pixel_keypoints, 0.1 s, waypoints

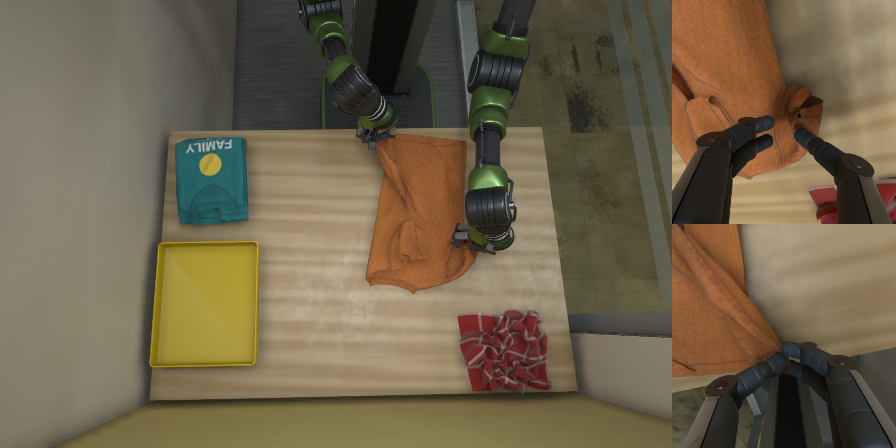R 100 -227 1116, 0 22 97, -99 -13 3, 0, tips 0 -6 142, 12 6 144, -12 7 144. L 324 48 1050, -16 22 96, 90 44 5, 22, tips 0 20 146, 12 -19 147, -12 -19 147. Base. Camera 1093, 1 -22 -97

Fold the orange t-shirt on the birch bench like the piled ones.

R539340503539371503531370503t500514493i500487494m500488495 L650513486636536487619520489t500501500i500499500m500499500 B500499500
